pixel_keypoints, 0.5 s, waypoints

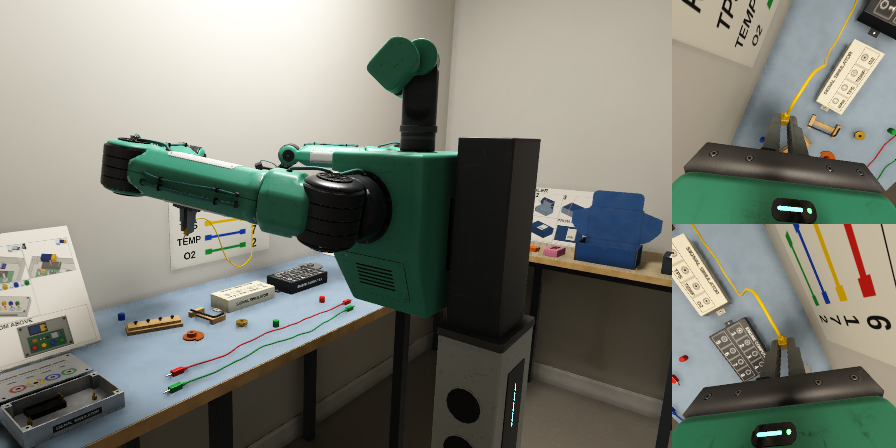R -221 -41 1627, -32 92 24, -51 -38 77, 11. L -425 11 1351, -15 90 42, 90 30 -31, 11. Base. Camera 504, 3 -98 -18

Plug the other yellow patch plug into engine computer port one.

R453453489433498479433495476 L380470518388517540381516535 B500500500
